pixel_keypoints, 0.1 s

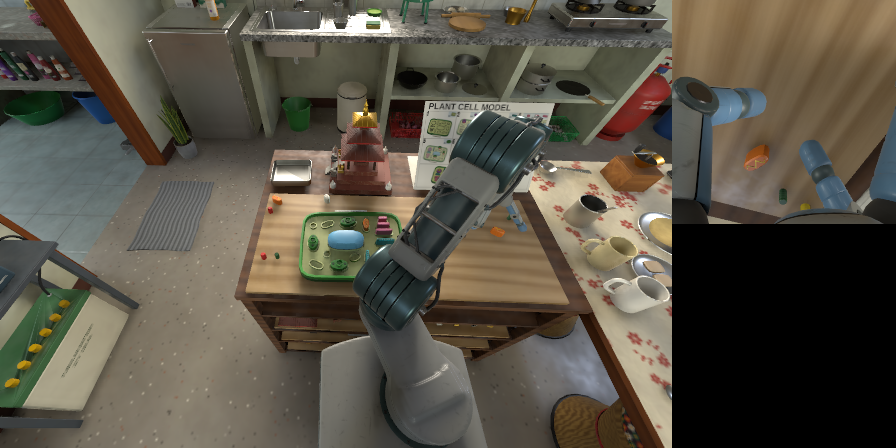R 421 -22 822, -1 60 80, 42 -72 55, 47, tips 0 -33 157, 124 0 139, 0 33 158, -124 0 138. Base. Camera 741, 0 -60 -80

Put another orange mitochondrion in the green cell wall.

R678447501655501499660476502t500500500i500500500r500500500 B500500500
